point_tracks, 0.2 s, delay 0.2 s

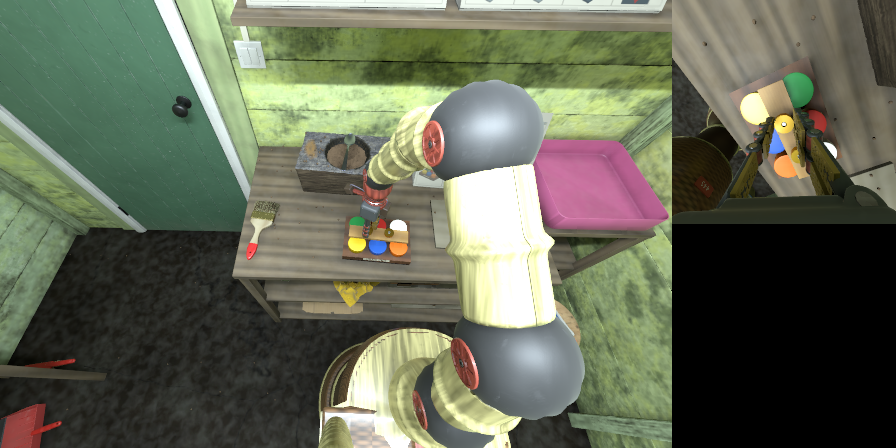R 108 15 953, -1 50 86, 45 -77 45, 30. Base. Head 2 60. Camera 1718, 0 -50 -86
0: (371.8, 207.7, 0.849)
1: (364.5, 233.5, 0.942)
2: (370.5, 221.8, 0.964)
base: (0.000, 0.000, 0.000)
head: (0.031, 1.040)

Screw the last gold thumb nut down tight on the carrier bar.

0: (372.1, 208.0, 0.851)
1: (363.1, 229.7, 0.951)
2: (372.6, 225.8, 0.958)
